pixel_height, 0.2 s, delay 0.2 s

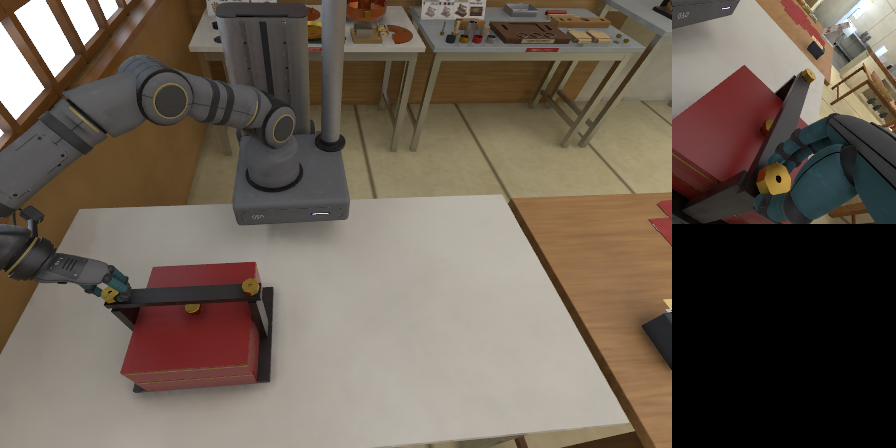R -370 537 279, 0 100 0, 100 0 -5, 26, tips 13 17 104, 21 55 106, 6 56 106. Base. Camera 754, 3 77 64, 100 -4 0

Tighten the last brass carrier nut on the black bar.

R110292216500587500482t501517496i499491497m499493497 B500500500
